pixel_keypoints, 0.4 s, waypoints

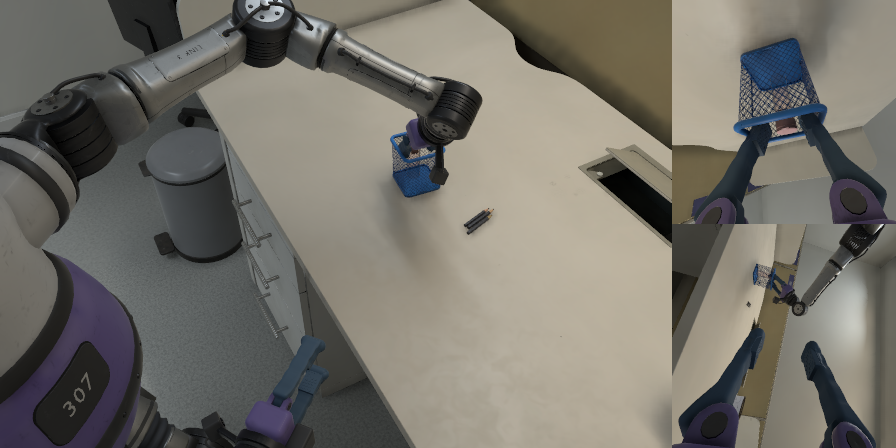R -30 174 856, 41 -67 62, -5 -70 -71, 48. L 150 -144 1257, -15 14 98, -95 27 -18, 35. Camera 1643, -6 -70 -71

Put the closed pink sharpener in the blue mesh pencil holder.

R430831500478728500473683500 L600349494569382495593372494
